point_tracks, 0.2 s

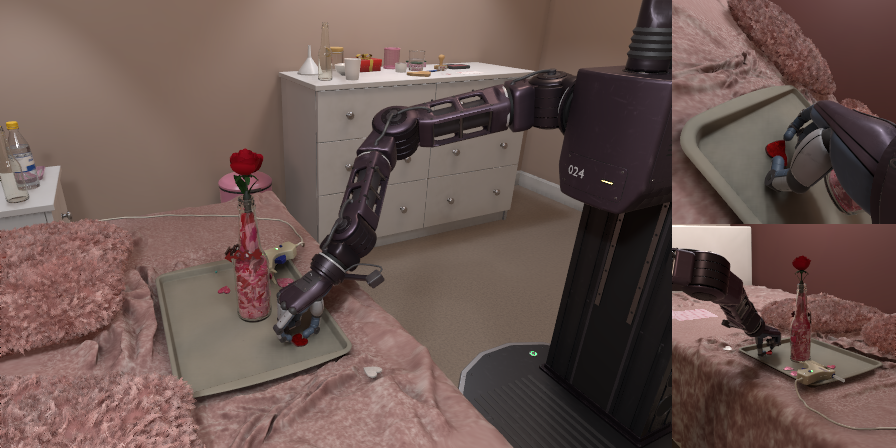R -68 194 797, -19 94 27, -75 4 -66, 14, tips 15 20 90, 15 56 91, 6 38 54, -8 35 49, -18 35 44. Camera 514, 1 -91 -42
0: (306.6, 273.6, 0.764)
1: (302.4, 337.4, 0.808)
2: (285.8, 341.5, 0.786)
3: (0.015, 0.020, 0.090)
4: (0.015, 0.056, 0.091)
5: (0.006, 0.038, 0.054)
6: (-0.008, 0.035, 0.049)
7: (-0.018, 0.035, 0.044)

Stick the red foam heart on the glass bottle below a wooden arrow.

0: (307.1, 275.3, 0.766)
1: (300.6, 339.4, 0.806)
2: (289.1, 342.3, 0.791)
3: (0.014, 0.026, 0.088)
4: (0.016, 0.048, 0.088)
6: (-0.008, 0.036, 0.048)
